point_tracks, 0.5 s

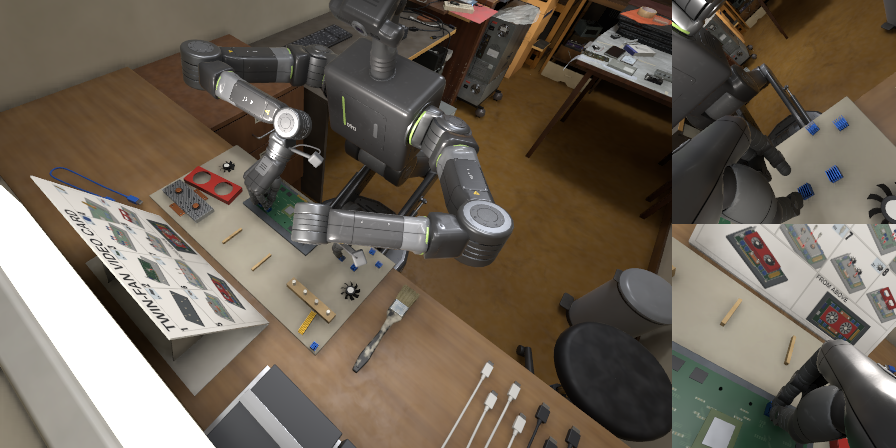R -179 -50 858, -9 59 80, -71 53 -47, 0, tips 14 41 124, 17 51 125, 6 44 67, -10 41 60, -21 40 54. L 20 60 797, -8 58 81, -65 58 -48, 10, tips 15 -29 124, 15 -64 125, 7 -44 74, -9 -40 66, -21 -39 60. Base. Camera 1531, 9 -58 -81
0: (262.2, 170.7, 0.762)
1: (269.3, 202.0, 0.863)
2: (263.1, 205.8, 0.854)
3: (0.014, 0.041, 0.124)
4: (0.017, 0.051, 0.125)
5: (0.006, 0.044, 0.067)
6: (-0.010, 0.041, 0.060)
7: (-0.021, 0.040, 0.054)
10: (349.1, 218.7, 0.700)
11: (339.3, 251.7, 0.790)
12: (347.1, 244.2, 0.804)
13: (0.015, -0.029, 0.124)
14: (0.015, -0.064, 0.125)
15: (0.007, -0.044, 0.074)
16: (-0.009, -0.040, 0.066)
17: (-0.021, -0.039, 0.060)
base: (0.000, 0.000, 0.000)

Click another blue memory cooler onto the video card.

0: (261.2, 169.8, 0.759)
1: (268.7, 200.8, 0.860)
2: (262.5, 204.7, 0.851)
3: (0.016, 0.054, 0.119)
4: (0.020, 0.037, 0.119)
5: (0.006, 0.045, 0.064)
6: (-0.010, 0.042, 0.058)
7: (-0.021, 0.041, 0.052)
10: (346.5, 225.1, 0.714)
11: (337.7, 256.3, 0.805)
12: (344.3, 249.8, 0.818)
13: (0.015, -0.034, 0.124)
14: (0.016, -0.059, 0.125)
16: (-0.010, -0.040, 0.065)
